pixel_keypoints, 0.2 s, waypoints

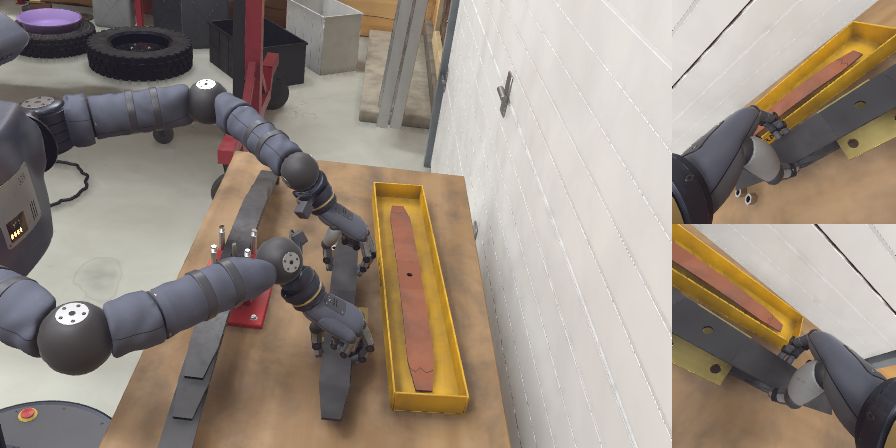R 5 219 1168, -7 83 56, 100 10 -2, 44, tips 15 15 125, 24 74 125, 6 74 125, -10 42 56, -22 41 51. L 20 86 1380, -8 86 50, -100 -10 2, 44, tips 15 -16 124, 24 -75 126, 6 -75 126, -10 -43 56, -22 -42 51. Base. Camera 892, 8 -84 -53

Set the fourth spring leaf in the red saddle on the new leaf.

R496585497477665497505669497t503534491i499484496m500483494r500500500l501499501 L505466498488541498511545498t502466491i498517497m499517495r500500501l500500501 B500500500
